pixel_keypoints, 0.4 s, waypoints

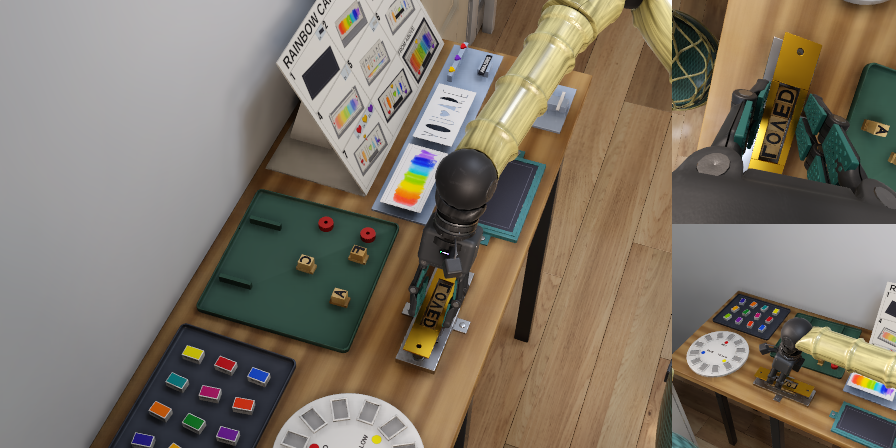R 152 123 1723, -14 81 57, -93 -31 20, 41. Camera 1472, -3 -64 -77

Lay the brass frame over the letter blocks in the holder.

R613526502613627502581611501
